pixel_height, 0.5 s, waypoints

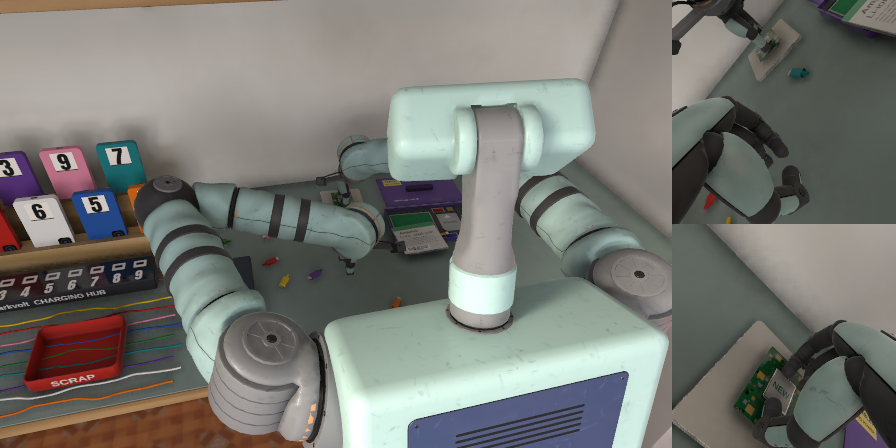R 25 669 909, 0 100 0, -15 0 99, 13, tips 14 21 91, 15 57 92, 5 36 58. L 29 653 663, 0 100 0, 23 0 -97, 4, tips 14 -27 90, 15 -52 92, 5 -36 62. Base. Camera 683, 1 63 77, 100 -1 0

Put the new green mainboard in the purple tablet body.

R342195025500500500487t501510496i502489496m500500496 L345265031t500500500i500500500m500500500 B500500500
